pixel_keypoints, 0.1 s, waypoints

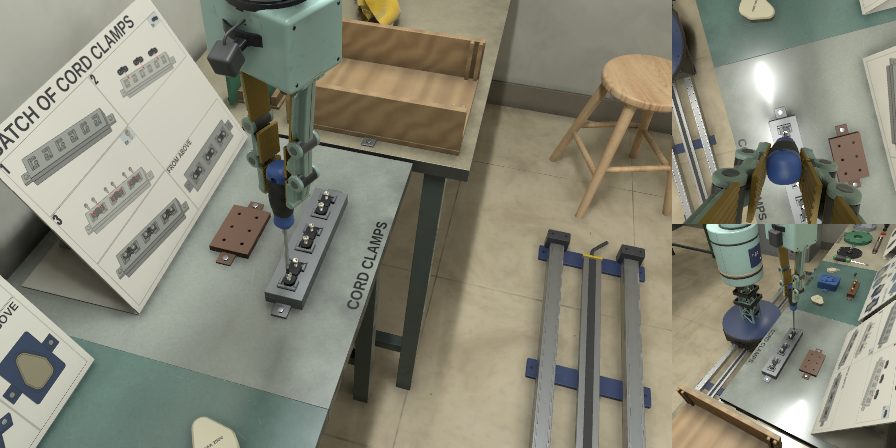R -64 -55 763, 0 70 71, -77 -45 44, 32. Camera 726, 0 -70 -71

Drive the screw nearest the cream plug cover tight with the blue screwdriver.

R441312505454439515441431494
